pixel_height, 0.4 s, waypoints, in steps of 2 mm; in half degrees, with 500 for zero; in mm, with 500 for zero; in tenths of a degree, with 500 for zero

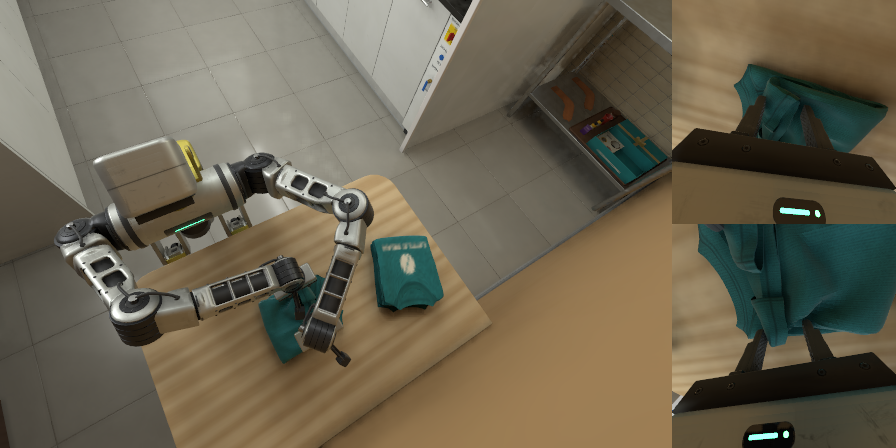R 8 926 213, 14 99 8, -86 16 -49, 50. L 70 926 107, 8 98 19, -85 16 -50, 50. Base. Camera 1768, 11 91 41, 99 -12 0

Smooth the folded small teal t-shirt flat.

R305283419505500490500 L327321420505500491500 B500500500
